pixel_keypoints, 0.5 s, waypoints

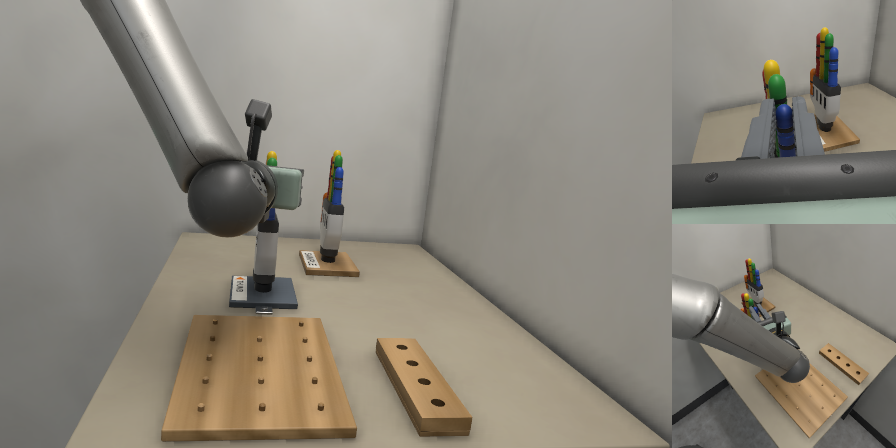R -93 -67 721, 7 -19 98, 99 11 -5, 14. Base. Camera 281, 10 -97 -20

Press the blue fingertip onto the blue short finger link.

R416442499418425500451431499 B500500500
